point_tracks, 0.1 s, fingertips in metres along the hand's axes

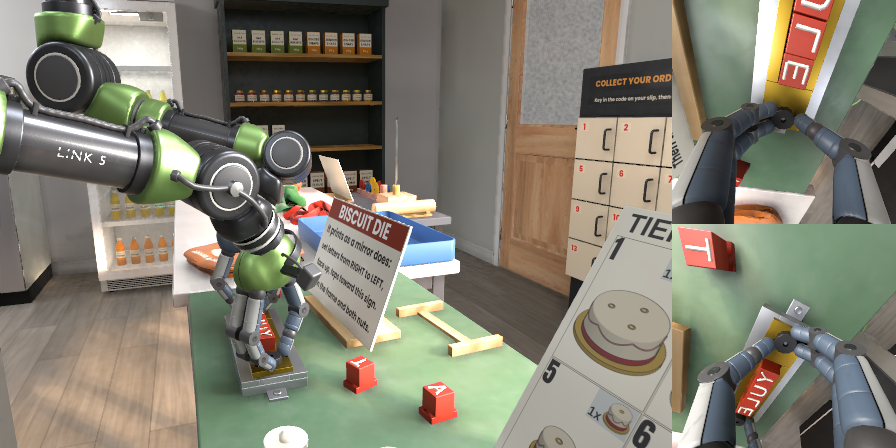R -79 159 621, 2 98 21, -64 18 -75, 19, tips 0 -19 144, 12 16 146, -12 18 146. L -135 124 787, 1 98 21, -91 10 -40, 19, tips 0 20 144, 12 -16 146, -12 -17 146. Base. Camera 328, -2 -98 -21
0: (267.2, 257.7, 0.595)
1: (282.9, 344.4, 0.636)
2: (260.1, 355.9, 0.607)
3 thumb: (0.000, -0.019, 0.144)
4 index: (0.012, 0.016, 0.146)
5 middle: (-0.012, 0.018, 0.146)
10: (245.7, 227.6, 0.762)
11: (237.4, 303.6, 0.779)
12: (261.6, 299.5, 0.795)
13 thumb: (0.000, 0.020, 0.144)
14 index: (0.012, -0.016, 0.146)
15 middle: (-0.012, -0.017, 0.146)
base: (0.000, 0.000, 0.000)

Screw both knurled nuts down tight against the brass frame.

0: (267.3, 257.0, 0.597)
1: (283.6, 343.3, 0.638)
2: (259.5, 355.4, 0.607)
4 index: (0.012, 0.017, 0.146)
5 middle: (-0.012, 0.021, 0.146)
10: (245.6, 227.3, 0.762)
11: (236.5, 303.3, 0.779)
12: (262.0, 299.1, 0.796)
13 thumb: (0.000, 0.021, 0.144)
14 index: (0.012, -0.016, 0.145)
15 middle: (-0.012, -0.019, 0.146)
